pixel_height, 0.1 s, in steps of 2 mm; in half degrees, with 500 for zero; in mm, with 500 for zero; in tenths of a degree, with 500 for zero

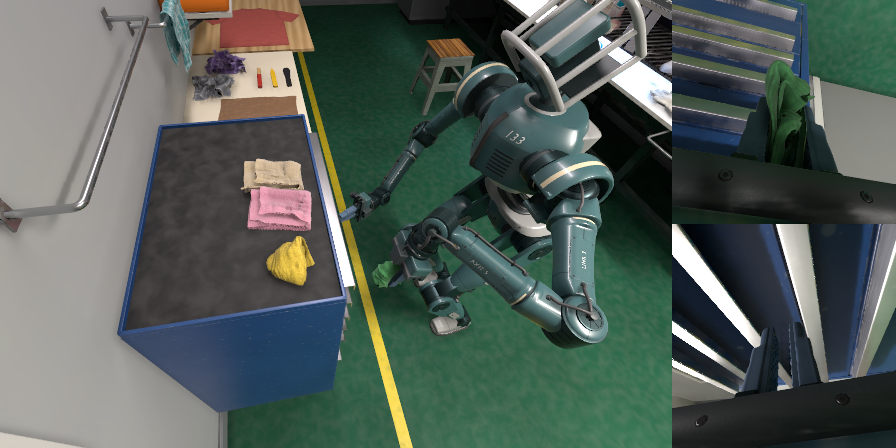R 63 981 802, -77 -9 -63, -6 100 -7, 12. L 169 742 419, -33 94 -6, 19 0 -98, 23. Base. Camera 1639, 3 79 62, 100 -4 0

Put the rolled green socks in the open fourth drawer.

R341217317507506494500 L390276449500500500498
